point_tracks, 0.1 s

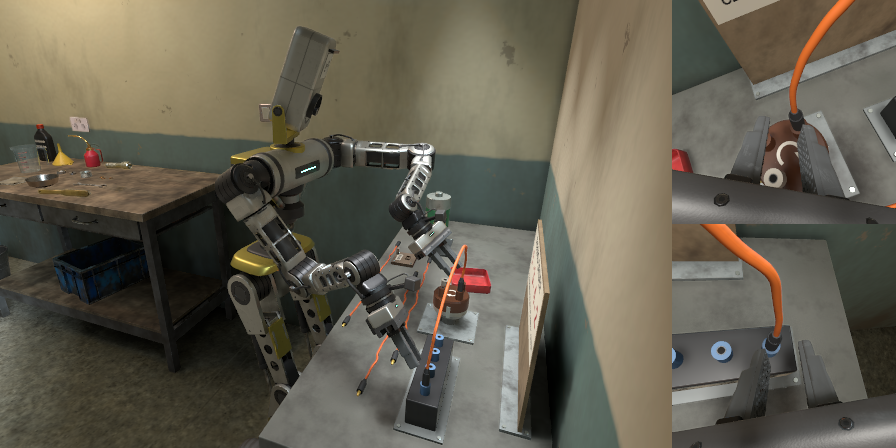R 155 269 852, 49 86 -14, -33 4 -94, 27. L 313 117 1135, 63 77 -9, -72 54 -43, 27. Base. Camera 717, -1 -93 -37
0: (382.1, 304.5, 0.868)
1: (414.4, 353.7, 0.874)
2: (410.6, 361.6, 0.830)
10: (423.1, 232.1, 1.145)
11: (447.0, 272.0, 1.125)
12: (457.6, 261.8, 1.145)
base: (0.000, 0.000, 0.000)

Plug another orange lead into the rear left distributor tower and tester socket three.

0: (383.9, 303.1, 0.877)
1: (412.5, 355.5, 0.874)
2: (410.8, 360.1, 0.829)
10: (421.2, 234.3, 1.138)
11: (447.1, 272.8, 1.129)
12: (457.7, 260.7, 1.144)
